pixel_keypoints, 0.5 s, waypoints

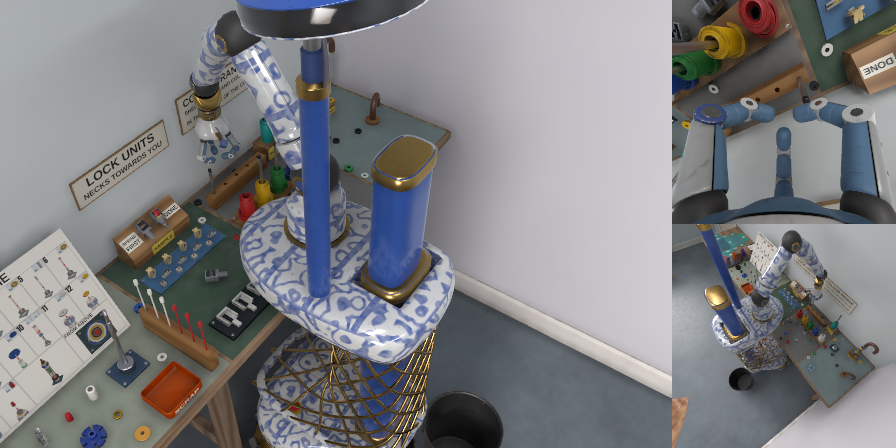R -331 -185 1858, 0 69 72, -100 -3 4, 23, tips 0 -20 133, 17 10 133, -17 10 133. Base. Camera 1376, 0 -69 -72

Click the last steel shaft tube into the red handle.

R367361497382413496364411498t500501500i500500500m500500500 B500500500
